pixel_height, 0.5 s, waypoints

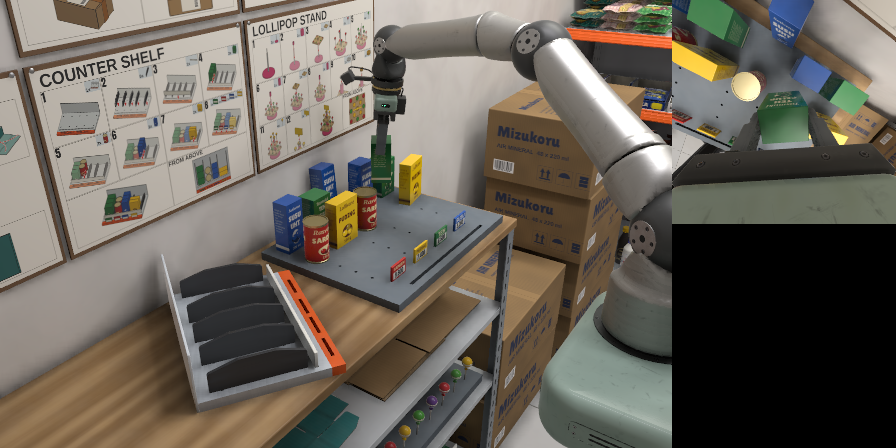R 85 496 1366, -10 99 1, 6 -1 100, 57. Base. Camera 688, -1 45 89, 100 3 0

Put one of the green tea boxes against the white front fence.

R371126254499495500494
